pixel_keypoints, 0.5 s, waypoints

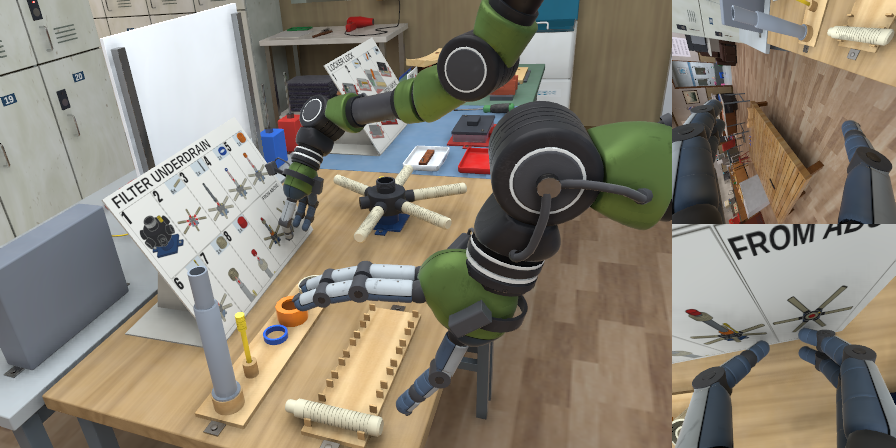R -85 8 1191, -14 83 55, 43 -45 78, 32, tips 0 -25 146, 12 24 147, -12 24 147. L 25 116 529, -75 49 44, 62 74 24, 126, tips 0 75 145, 12 -74 147, -12 -74 147. Base. Camera 590, -10 -89 -45

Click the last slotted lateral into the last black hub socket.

R464429500452510502463496498t500500500i500499500m500500500 L635601499i500500500m500500500 B500500500
